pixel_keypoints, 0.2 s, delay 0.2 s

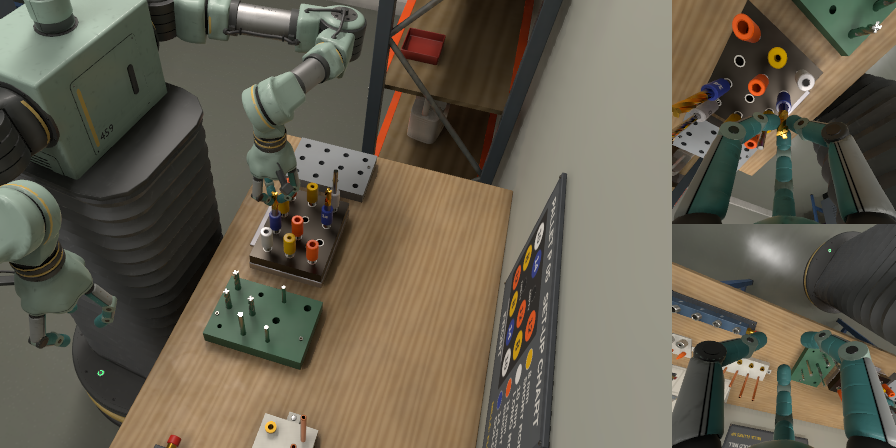R -378 142 836, -5 62 78, 41 -70 58, 45, tips 0 -31 146, 26 15 146, -26 15 146. L -127 -57 1163, -5 62 78, -62 60 -51, 8, tips 0 12 146, 12 -7 146, -9 -6 147. Base. Camera 1041, 5 -62 -78

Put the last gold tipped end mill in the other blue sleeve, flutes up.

R215576500226672498258615502t500500500i500500500m500500500 L435399506434465507441457504t500489495i488507493m514508492 B500500500
